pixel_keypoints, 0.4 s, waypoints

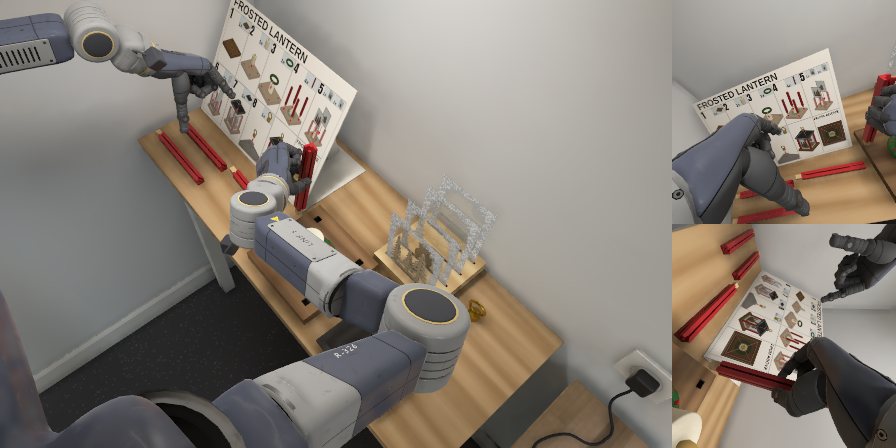R -64 -91 928, 60 -3 80, -52 -77 37, 4, tips 16 33 124, 17 59 125, 7 45 63, -10 43 56, -22 42 51. L -238 -214 926, 20 67 72, -65 64 -42, 71, tips 15 12 123, 15 -104 124, 6 -44 74, -10 -40 66, -21 -39 60. Base. Camera 900, 1 -55 -83

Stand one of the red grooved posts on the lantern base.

R428440516478438509472428508t503527489i504474488m500500500r500499500l501499501 L346240500355347501389310499t500499500i500499500m500500500r500500500l500500500 B500500500
